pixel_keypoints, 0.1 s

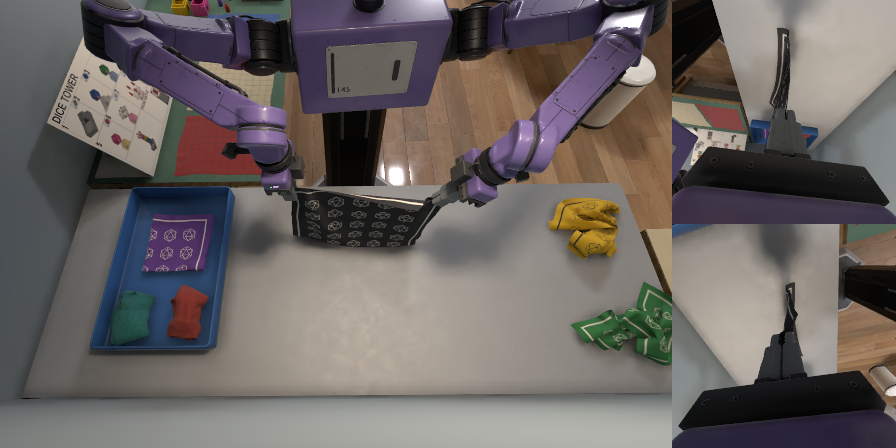R -97 -67 759, 10 41 90, 5 -91 41, 6. L 221 -53 750, -44 35 83, -5 91 -41, 2. Base. Camera 1757, -1 -42 -91

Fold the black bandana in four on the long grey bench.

R439436510453485510453473507 L645452509602493510601483507
